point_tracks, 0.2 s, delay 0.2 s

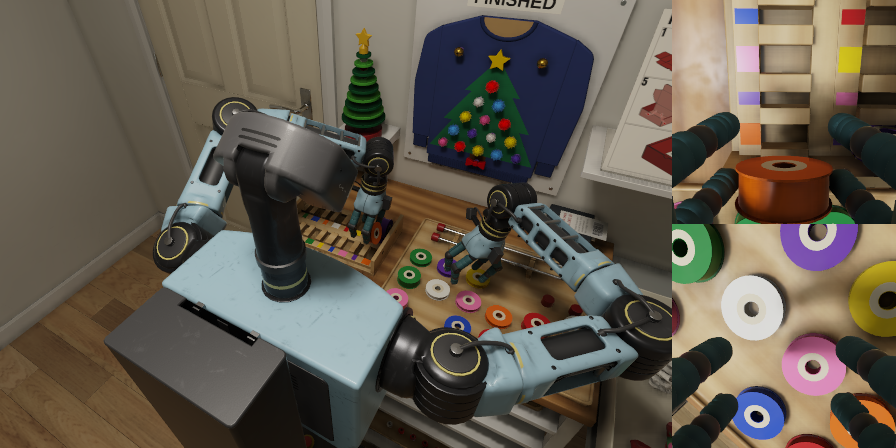R 299 111 923, -18 71 68, 96 -1 27, 56, tips 19 -36 131, 19 36 131, -19 36 131, -19 -36 131. L 77 10 1028, -7 71 70, 48 -60 64, 47, tips 19 32 131, 19 -32 131, -19 -34 131, -19 35 131. Base. Camera 802, -4 -75 -66
0: (487.7, 235.4, 0.842)
1: (450.3, 272.1, 0.913)
2: (479.1, 270.6, 0.933)
3: (0.019, -0.036, 0.131)
4: (0.019, 0.036, 0.131)
5: (-0.019, 0.036, 0.131)
6: (-0.019, -0.036, 0.131)
10: (371.3, 191.4, 0.943)
11: (370.7, 219.3, 1.049)
12: (359.3, 235.2, 1.006)
13: (0.019, 0.032, 0.131)
14: (0.019, -0.032, 0.131)
15: (-0.019, -0.034, 0.131)
16: (-0.019, 0.035, 0.131)
base: (0.000, 0.000, 0.000)

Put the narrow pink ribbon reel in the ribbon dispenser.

0: (481.0, 249.5, 0.846)
1: (456.9, 291.9, 0.914)
2: (483.1, 280.1, 0.937)
10: (370.6, 193.2, 0.948)
11: (368.5, 220.1, 1.055)
12: (357.0, 236.0, 1.012)
15: (-0.019, -0.017, 0.128)
16: (-0.019, 0.017, 0.128)
